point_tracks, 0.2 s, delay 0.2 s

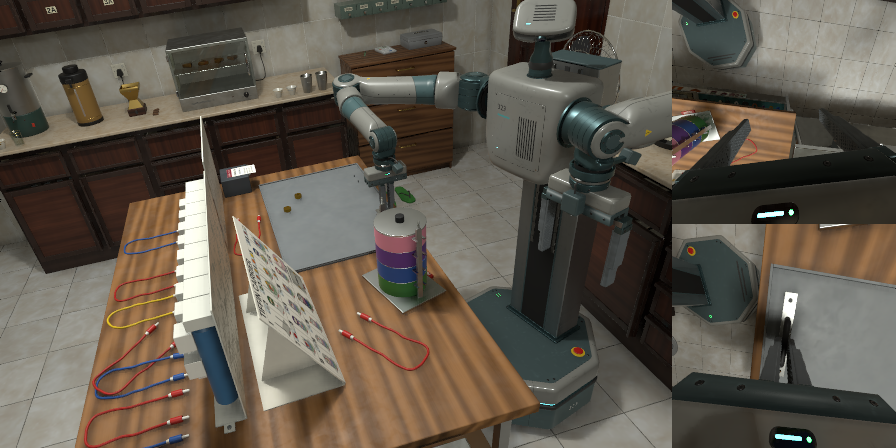R 172 -41 1642, 11 84 53, -96 24 -17, 11. L 454 69 939, 11 84 54, 49 42 -76, 128. Base. Camera 915, -11 -84 -53
0: (384.7, 178.6, 1.578)
1: (391.1, 209.5, 1.644)
2: (382.4, 211.7, 1.639)
10: (583.6, 205.2, 0.875)
11: (609.2, 278.9, 0.883)
12: (541.9, 241.7, 0.996)
base: (0.000, 0.000, 0.000)

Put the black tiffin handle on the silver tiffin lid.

0: (383.5, 164.6, 1.547)
1: (388.7, 196.9, 1.613)
2: (382.8, 198.4, 1.609)
10: (583.5, 205.0, 0.875)
11: (609.2, 278.8, 0.883)
12: (541.9, 241.6, 0.996)
